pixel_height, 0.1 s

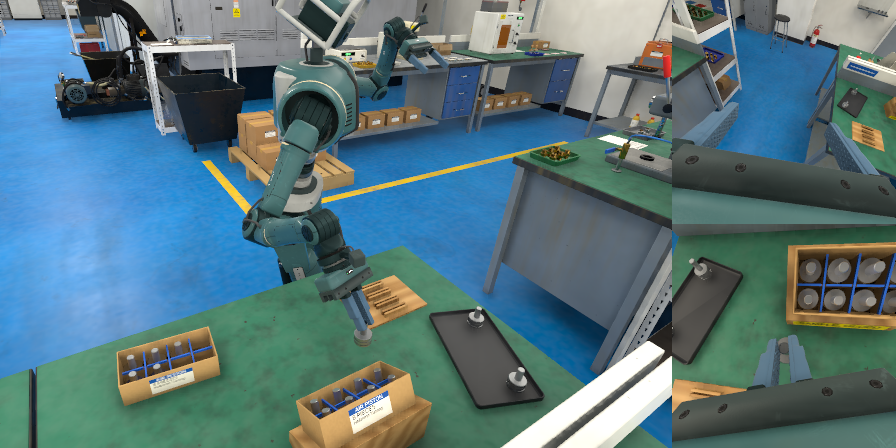R 81 587 621, 45 79 -42, -67 -1 -74, 13. L 339 239 1465, 62 48 -62, -72 4 -69, 110. Base. Camera 726, 2 51 86, 100 -4 0

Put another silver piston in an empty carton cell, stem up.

R335322138500507501487 L434066487 B500500500
